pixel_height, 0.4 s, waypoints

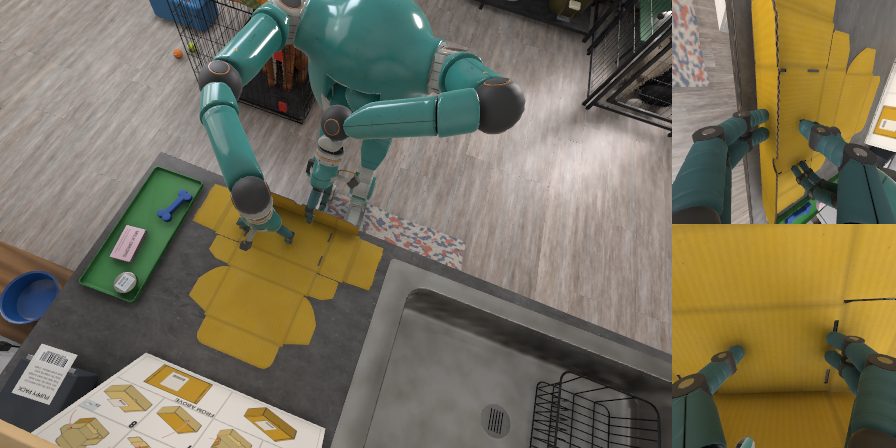R -106 811 319, 3 100 8, -94 0 35, 90, tips 0 -53 145, 12 54 146, -12 54 146. L 5 767 358, -19 86 -48, -32 -52 -79, 32, tips 0 25 145, 12 -24 147, -12 -24 147. Base. Camera 829, 7 92 39, 100 -8 0

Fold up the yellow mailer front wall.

R269235000503500503501t500497501i500498501m500499501 L307226051489500504499t500500500i500501500m500500500 B500500500
